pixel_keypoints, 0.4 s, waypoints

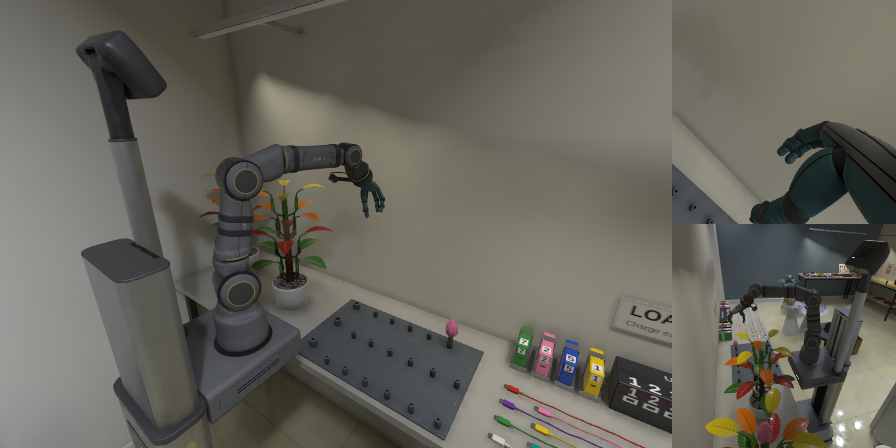R 119 -41 1005, 14 96 23, 65 -27 71, 56, tips 12 5 105, 20 73 106, 6 73 106. Base. Camera 715, -2 -94 -34

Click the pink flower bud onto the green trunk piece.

R575475461561535480585528451t500500500i500500500m500500500 B500500500
